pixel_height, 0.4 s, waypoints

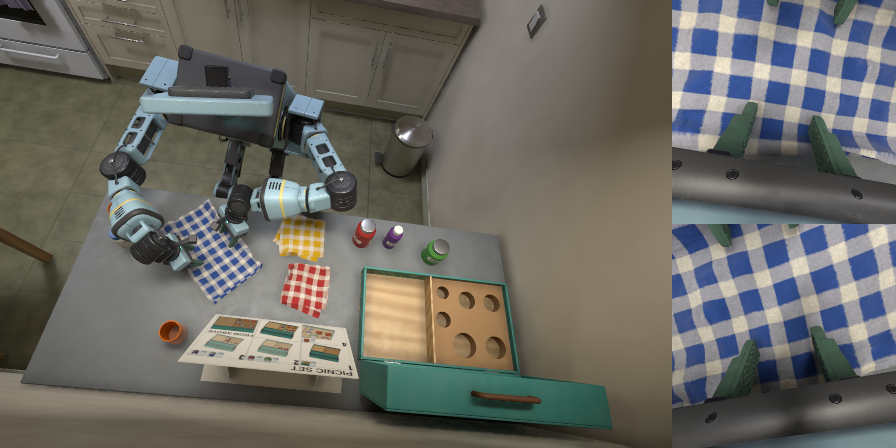R -332 1094 376, 31 92 24, 60 1 -80, 55. L -236 1092 448, -31 92 -23, -60 0 80, 55. Base. Camera 1111, 12 90 43, 99 -13 0

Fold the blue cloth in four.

R194255014 L226237014500498500500 B500500500
